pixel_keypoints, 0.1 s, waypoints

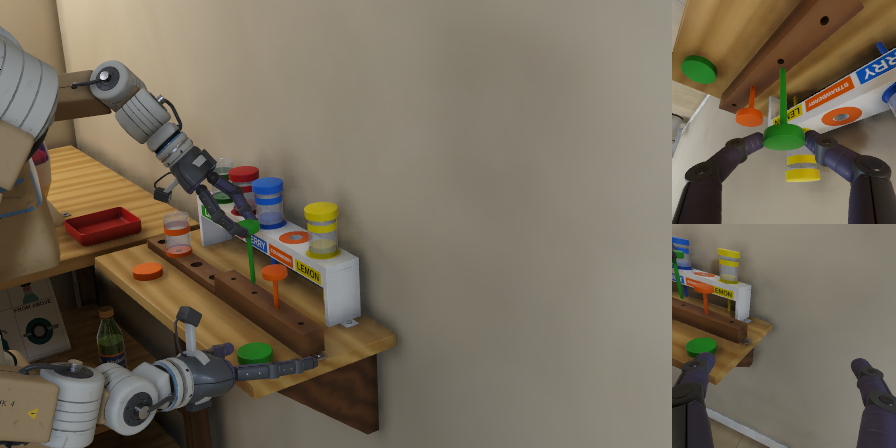R -93 173 1297, 64 -10 76, 77 4 -64, 126, tips 0 -74 146, 0 74 147. L -147 0 1611, 67 72 16, 19 -37 91, 34, tips 0 26 146, 0 -25 146. Base. Camera 741, -4 -93 -36

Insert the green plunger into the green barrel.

R360724500 L358386498411462494404475502t500489496i500515495 B500500500
